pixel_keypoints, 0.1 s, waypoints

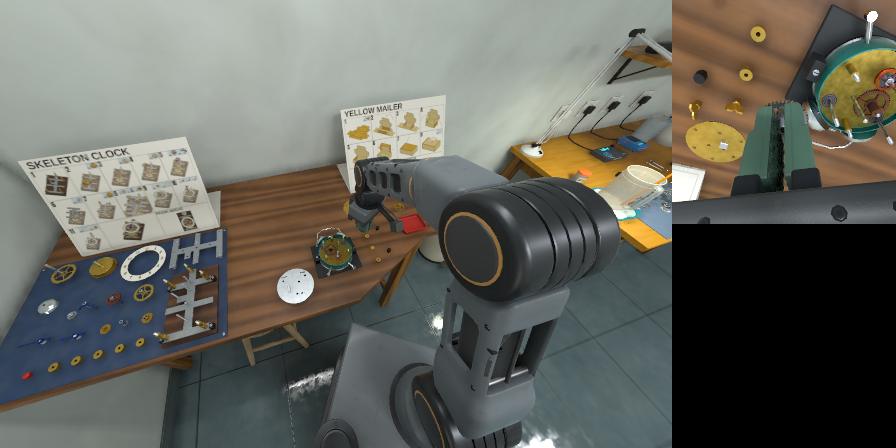R 81 2 660, -1 61 79, -64 60 -48, 6. Base. Head 17 52. Camera 643, 0 -61 -79

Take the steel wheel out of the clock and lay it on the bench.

R549470595543505579541511585 B500500500 E499499
